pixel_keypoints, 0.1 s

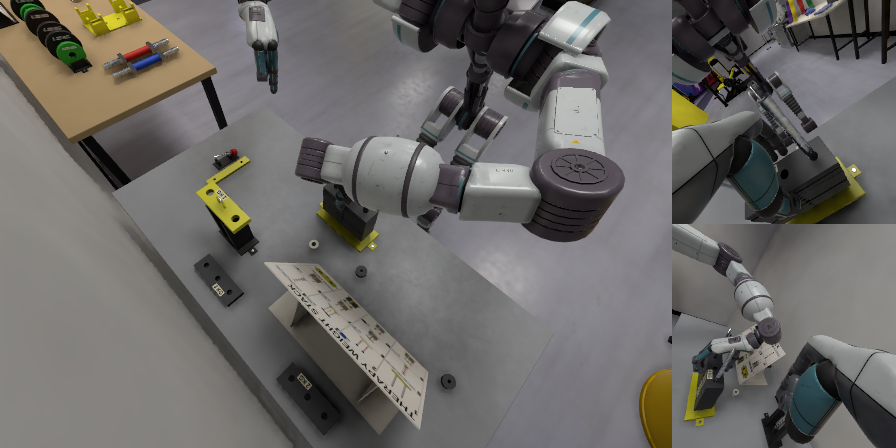R -159 -343 759, 0 74 67, 13 66 -74, 0, tips 30 54 100, 26 60 154, 8 55 93. L 46 -78 879, -5 49 87, -71 59 -38, 64, tips 21 -14 153, 30 -99 155, 5 -99 155. Base. Camera 881, 3 -50 -87

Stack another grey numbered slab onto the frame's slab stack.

R427207500t500500500i500499500m500500500 L519418500504471498526445502t501500500i500498500m500498499 B500500500
